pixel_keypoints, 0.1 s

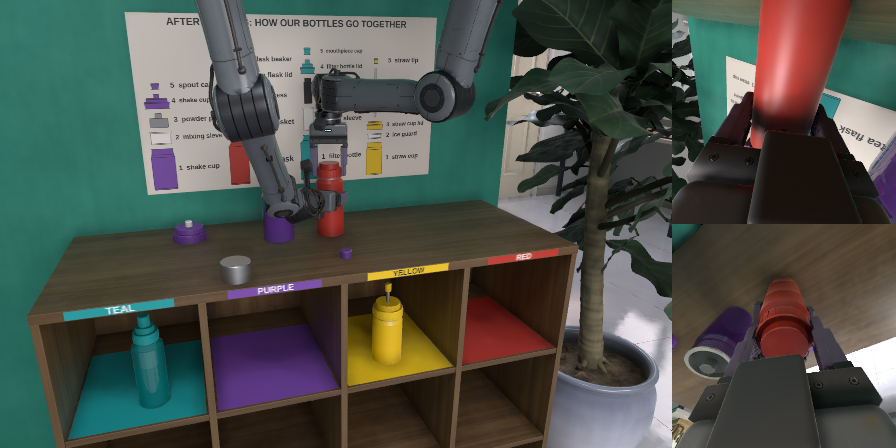R -17 -139 1304, 1 95 32, 100 0 -4, 64. L -17 -74 1326, 32 -16 93, -95 -9 31, 72. Base. Camera 1354, 0 -95 -32

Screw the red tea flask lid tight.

R493351501484419504500420499 L477465500479455498507459502 B500500500
